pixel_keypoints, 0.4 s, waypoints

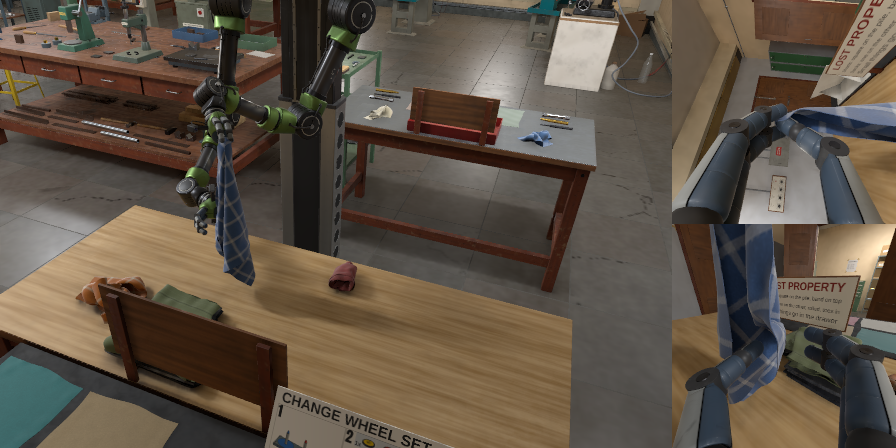R -359 11 1549, 23 52 -82, -96 0 -27, 44, tips 0 -31 145, 12 30 146, -12 30 147. L -292 -222 1380, 35 45 -82, 0 88 48, 0, tips 0 0 143, 12 -5 148, -12 -1 145. Base. Camera 1832, 3 -85 -53

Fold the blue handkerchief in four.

R378475498389504498370504499t500503500i500498500m500497500 L382354500t500476483i500527484m500520488
